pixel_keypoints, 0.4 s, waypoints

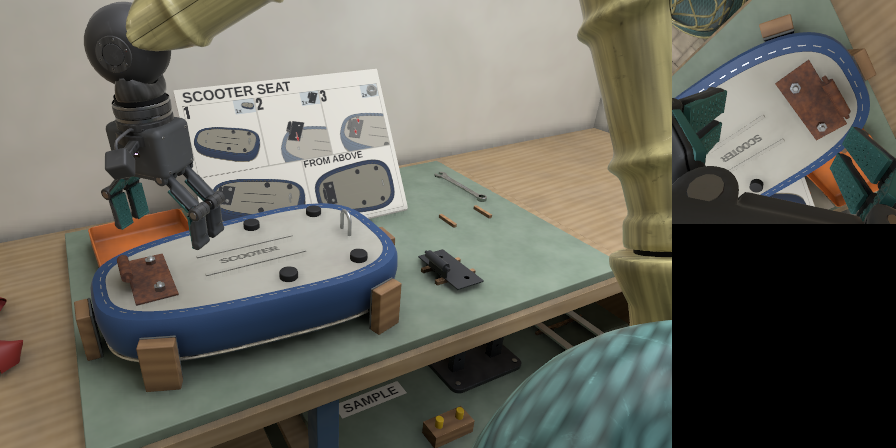R -215 7 685, 3 86 51, -90 -20 38, 112. Camera 521, 0 -88 -47

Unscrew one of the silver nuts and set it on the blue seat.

R303374488354533466286487495
